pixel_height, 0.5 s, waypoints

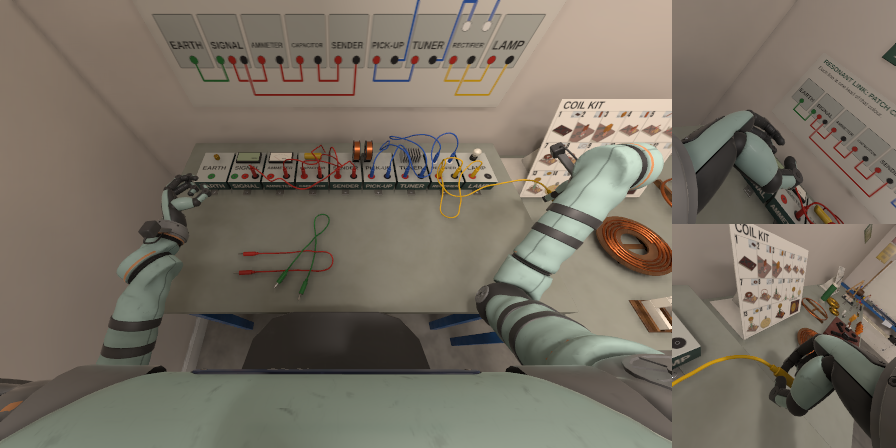R 524 444 328, -10 98 19, 97 6 22, 0, tips 14 29 89, 16 46 91, 5 38 52. L -291 377 329, 65 0 76, 76 0 -65, 11, tips 15 -23 90, 14 -57 91, 5 -37 62. Base. Head 0 55. Camera 576, 0 87 50, 100 0 0

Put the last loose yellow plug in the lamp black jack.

R545163186558477529500t504518490i504481484m500500500 L203179199500500500501t500500500i499499500m500500499 B500500500 E500499
